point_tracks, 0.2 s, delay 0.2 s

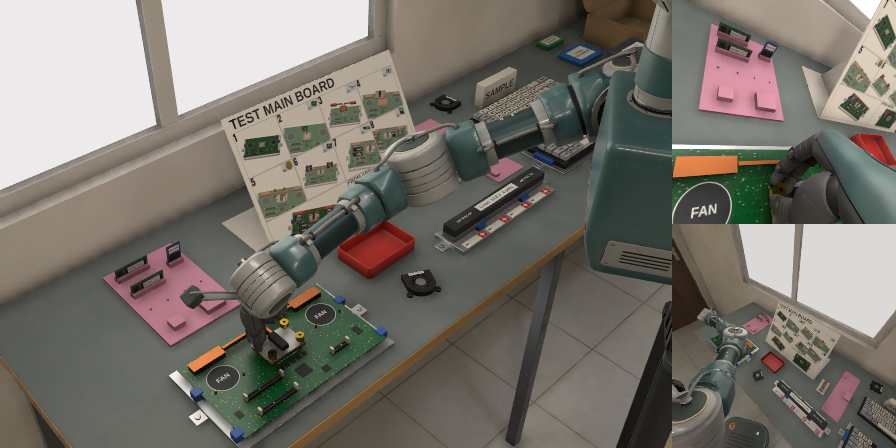R -129 188 1286, 0 83 56, -13 -56 82, 7, tips 14 35 124, 24 57 125, 6 57 124, -10 42 56, -22 41 51. Base. Camera 1802, 0 -78 -63
0: (251.2, 280.5, 1.218)
1: (256.3, 343.8, 1.275)
2: (255.5, 332.8, 1.297)
3: (0.014, 0.035, 0.124)
4: (0.024, 0.057, 0.125)
5: (0.006, 0.057, 0.124)
6: (-0.010, 0.042, 0.056)
7: (-0.022, 0.041, 0.051)
base: (0.000, 0.000, 0.000)

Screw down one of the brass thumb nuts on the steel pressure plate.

0: (245.7, 279.2, 1.214)
1: (262.8, 339.2, 1.276)
2: (247.8, 331.5, 1.293)
3: (0.014, 0.031, 0.124)
4: (0.024, 0.060, 0.125)
5: (0.006, 0.060, 0.124)
6: (-0.010, 0.043, 0.056)
7: (-0.021, 0.041, 0.052)
